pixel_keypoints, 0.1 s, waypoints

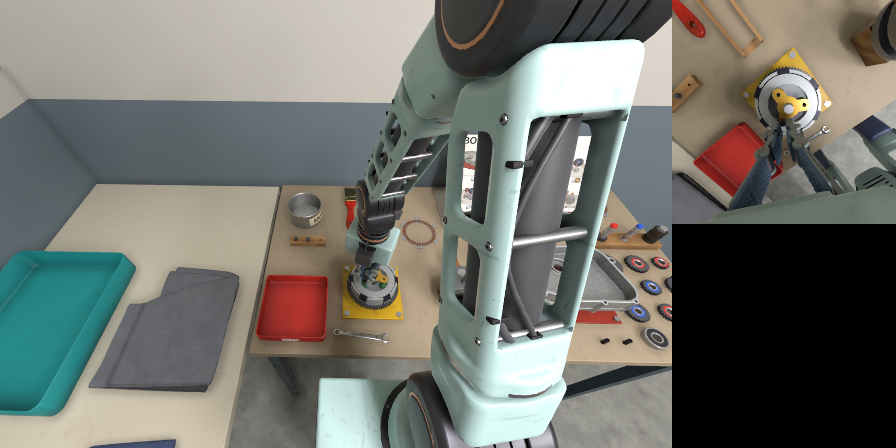R 72 129 711, 0 63 78, 91 33 -26, 9. Base. Camera 753, 0 -63 -77

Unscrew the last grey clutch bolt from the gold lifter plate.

R534536500525576496534578503 B500500500
